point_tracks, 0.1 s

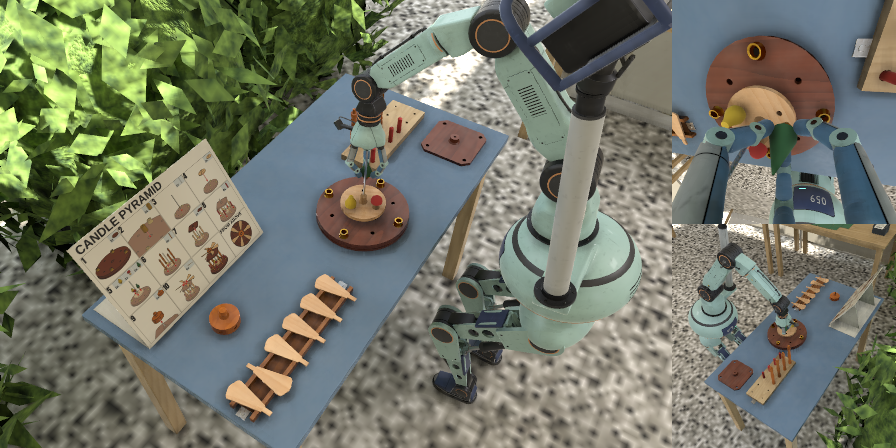R 82 -143 1527, -1 78 63, 88 -29 37, 27, tips 0 -21 146, 18 10 146, -19 11 146. Base. Camera 1186, 1 -65 -76
0: (367.4, 130.8, 1.451)
1: (357.8, 172.1, 1.518)
2: (372.7, 167.7, 1.536)
3: (0.000, -0.021, 0.146)
4: (0.018, 0.010, 0.146)
5: (-0.019, 0.011, 0.146)
base: (0.000, 0.000, 0.000)

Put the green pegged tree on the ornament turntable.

0: (364.5, 139.6, 1.457)
1: (357.5, 179.9, 1.525)
2: (367.5, 176.8, 1.537)
3: (0.000, -0.009, 0.141)
4: (0.002, 0.001, 0.138)
5: (-0.005, 0.003, 0.139)
